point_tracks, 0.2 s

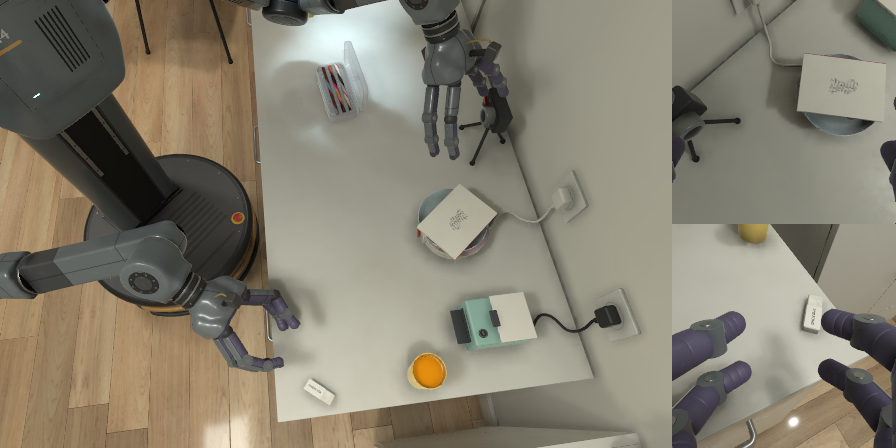R -109 222 813, 74 56 37, -33 78 -53, 57, tips 22 -38 176, 22 38 176, -22 38 176, -22 -38 176. L 259 -203 836, 44 66 61, -62 71 -33, 151, tips 22 92 173, 22 -92 173, -22 -92 173, -22 92 173. Camera 1664, 1 -41 -91
0: (223.8, 310.0, 0.768)
1: (284.9, 322.4, 0.833)
2: (268.7, 360.2, 0.792)
3: (0.022, -0.038, 0.176)
4: (0.022, 0.038, 0.176)
5: (-0.022, 0.038, 0.176)
6: (-0.022, -0.038, 0.176)
10: (451.5, 63.7, 0.763)
11: (444.8, 147.5, 0.808)
12: (490.3, 91.5, 0.864)
13: (0.022, 0.092, 0.173)
14: (0.022, -0.092, 0.173)
15: (-0.022, -0.092, 0.173)
16: (-0.022, 0.092, 0.173)

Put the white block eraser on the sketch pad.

0: (239.6, 331.2, 0.756)
1: (300.7, 345.2, 0.816)
2: (280.8, 383.8, 0.782)
10: (451.8, 63.7, 0.763)
11: (444.9, 147.4, 0.808)
12: (490.4, 91.5, 0.865)
13: (0.022, 0.093, 0.174)
14: (0.022, -0.093, 0.174)
16: (-0.022, 0.093, 0.173)
